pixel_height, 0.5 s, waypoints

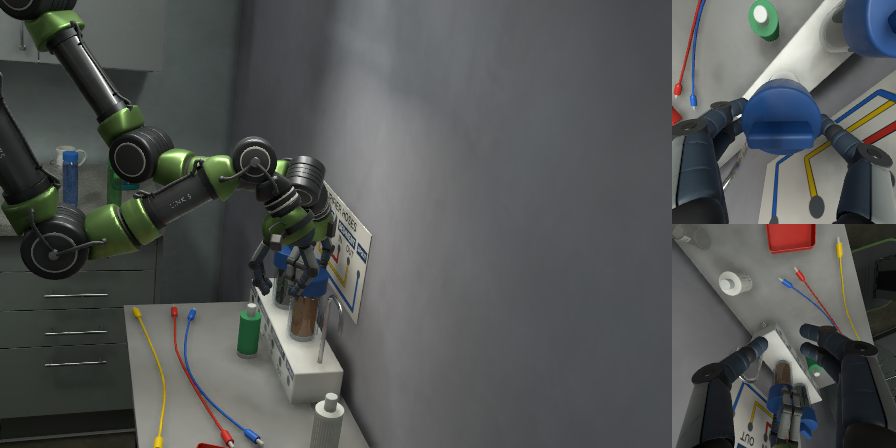R -18 581 1158, 0 100 0, -99 0 12, 35, tips 0 -27 145, 12 25 146, -12 25 146. L 35 660 1383, -1 100 0, 54 1 84, 71, tips 0 43 145, 12 -45 146, -12 -46 146. Base. Camera 881, 5 36 93, 99 -13 0

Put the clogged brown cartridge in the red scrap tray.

R280286300500500500501t500500500i500500500m500500500 L310268237500500500485t500466491i500528496m500528496 B500500500
